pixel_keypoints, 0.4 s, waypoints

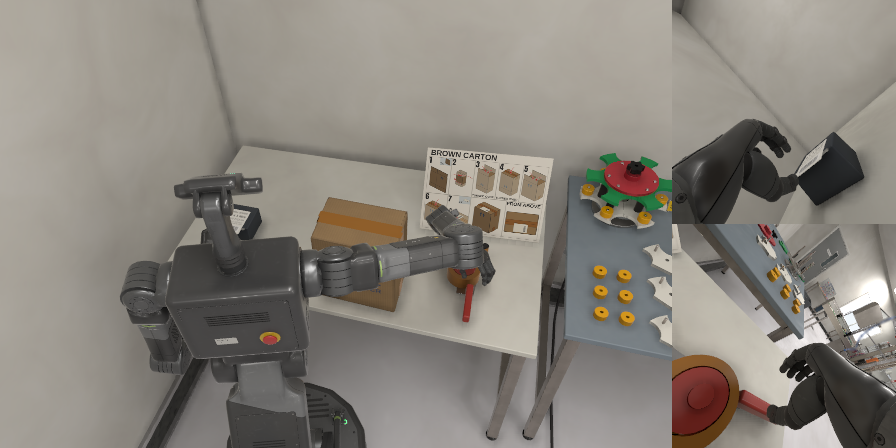R 436 163 1691, 10 88 47, 91 12 -40, 50, tips 15 14 125, 21 79 126, 4 79 125, -13 80 121, -28 82 109. L -397 34 1904, 3 -23 97, -12 97 23, 32, tips 15 -23 124, 23 -71 125, 6 -70 125, -10 -40 66, -21 -39 60. Base. Camera 2228, -7 -68 -73

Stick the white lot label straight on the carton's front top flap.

R638527500627574499646579501t500500500i500500500m500500500l500500500 L384526523392521521393504522t500500500i500500500m500500500r500500500l500500500 B500500500
